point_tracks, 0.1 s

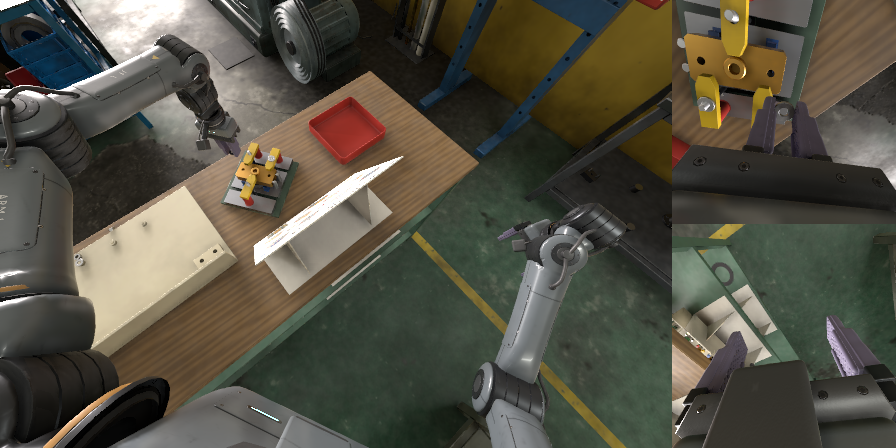R 475 79 667, 0 36 93, 36 87 -34, 94. L -319 -226 779, 1 37 93, -97 -24 10, 22. Base. Camera 777, 0 -36 -93
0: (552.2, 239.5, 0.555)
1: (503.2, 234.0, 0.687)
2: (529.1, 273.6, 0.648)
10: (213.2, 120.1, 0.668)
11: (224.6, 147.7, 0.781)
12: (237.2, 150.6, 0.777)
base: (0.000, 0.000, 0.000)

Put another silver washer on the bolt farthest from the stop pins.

0: (552.3, 239.5, 0.555)
1: (503.3, 234.0, 0.686)
2: (529.1, 273.6, 0.648)
10: (224.3, 112.1, 0.667)
11: (237.3, 141.4, 0.780)
12: (243.4, 142.8, 0.778)
